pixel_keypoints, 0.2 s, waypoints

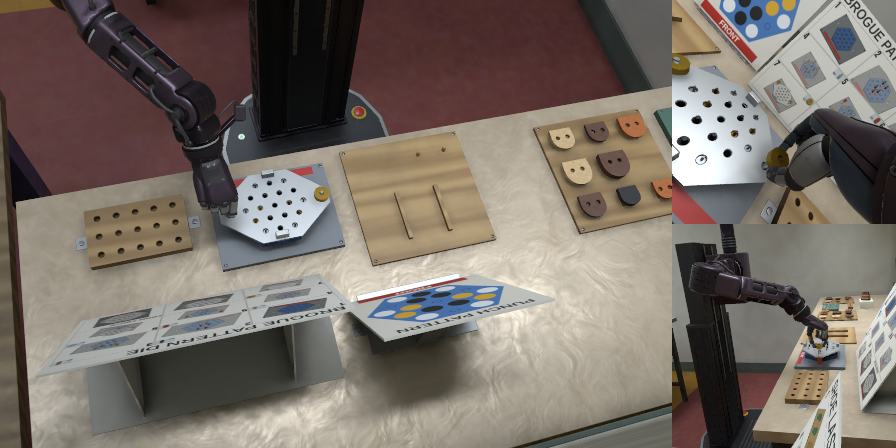R -193 -33 1127, -9 42 90, 40 85 -35, 12, tips 12 22 104, 12 56 105, 5 38 53, -8 36 47, -18 35 43. Base. Camera 1908, 9 -42 -90

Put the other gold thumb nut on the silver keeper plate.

R386423504388465501391480505t501518495i503482494m500500501r500500500l500500500 B500500500
